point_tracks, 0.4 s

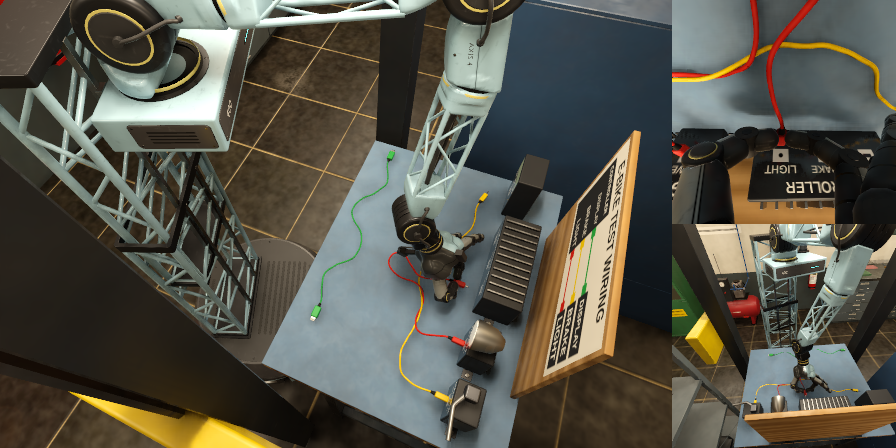R 303 144 1048, 51 56 65, 39 -83 41, 6, tips 0 -19 157, 30 126 156, 0 11 159, -30 126 155. Base. Camera 1038, -5 -50 -86
0: (438.9, 256.0, 0.970)
1: (454.4, 285.1, 1.043)
2: (457.3, 275.9, 1.053)
3: (0.000, -0.019, 0.157)
4: (0.030, 0.126, 0.156)
5: (0.000, 0.011, 0.159)
6: (-0.030, 0.126, 0.155)
base: (0.000, 0.000, 0.000)

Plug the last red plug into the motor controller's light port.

0: (441.8, 256.8, 0.966)
1: (457.8, 284.6, 1.040)
2: (459.9, 277.5, 1.048)
3: (0.000, -0.002, 0.147)
4: (0.030, 0.125, 0.156)
5: (0.000, -0.015, 0.142)
